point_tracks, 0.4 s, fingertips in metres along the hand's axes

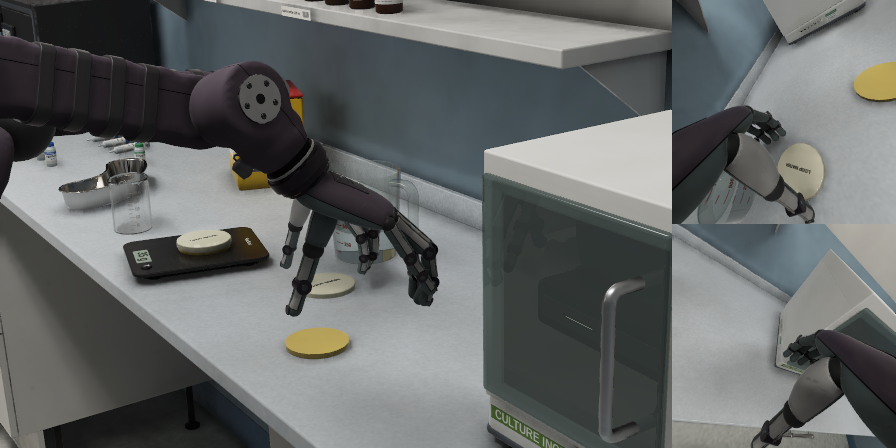R 21 78 1185, 5 95 32, 97 -12 21, 114, tips 15 -24 137, 21 109 141, 4 109 141, -13 110 136, -28 111 118. L -17 57 1677, 6 95 32, -96 -4 28, 105, tips 15 18 140, 21 -102 141, 4 -102 140, -13 -103 136, -28 -105 121. Camera 622, -5 -95 -31
0: (349.8, 188.0, 1.147)
1: (292.9, 305.2, 1.170)
2: (415.5, 288.1, 1.199)
3 thumb: (0.015, -0.024, 0.137)
4 index: (0.021, 0.109, 0.141)
5 middle: (0.004, 0.109, 0.141)
6 ring: (-0.013, 0.110, 0.136)
7 little: (-0.028, 0.111, 0.118)
10: (318.5, 184.5, 1.639)
11: (283.7, 259.4, 1.694)
12: (363.8, 263.2, 1.659)
13 thumb: (0.015, 0.018, 0.140)
14 index: (0.021, -0.102, 0.141)
15 middle: (0.004, -0.102, 0.140)
16 ring: (-0.013, -0.103, 0.136)
17 little: (-0.028, -0.105, 0.121)

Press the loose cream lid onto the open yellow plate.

0: (349.9, 187.9, 1.147)
1: (292.9, 305.1, 1.171)
2: (415.5, 288.0, 1.199)
10: (320.1, 199.1, 1.647)
11: (285.5, 273.2, 1.703)
12: (365.1, 277.2, 1.668)
15 middle: (0.004, -0.102, 0.141)
16 ring: (-0.012, -0.103, 0.136)
17 little: (-0.027, -0.104, 0.121)
